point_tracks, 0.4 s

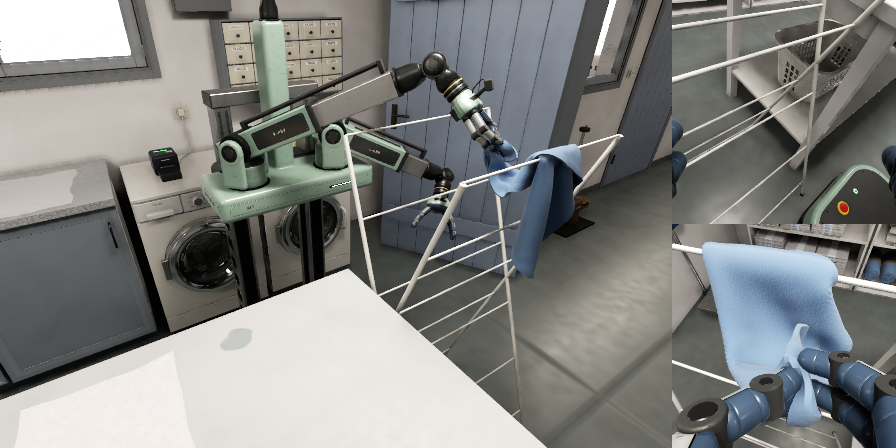R 400 -207 941, 60 79 -9, -61 39 -69, 0, tips 0 4 142, 12 17 145, -12 19 145. L 368 21 1422, -29 86 -42, -96 -26 11, 126, tips 0 75 145, 12 -74 147, -12 -74 147. Camera 1583, -2 -88 -48
0: (465.2, 102.9, 0.951)
1: (497.0, 138.8, 0.948)
2: (494.4, 140.7, 0.934)
3: (0.000, 0.004, 0.142)
4: (0.012, 0.017, 0.145)
5: (-0.012, 0.019, 0.145)
10: (438.2, 201.9, 1.473)
11: (413.7, 223.4, 1.431)
12: (452.0, 233.7, 1.414)
13: (0.000, 0.075, 0.145)
14: (0.012, -0.074, 0.147)
15: (-0.012, -0.074, 0.147)

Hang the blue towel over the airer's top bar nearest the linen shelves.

0: (465.2, 102.8, 0.951)
1: (500.2, 136.3, 0.966)
2: (490.8, 143.3, 0.916)
3: (0.000, -0.037, 0.145)
4: (0.012, 0.038, 0.146)
5: (-0.012, 0.038, 0.146)
10: (438.1, 201.9, 1.473)
11: (413.7, 223.4, 1.431)
12: (452.0, 233.7, 1.414)
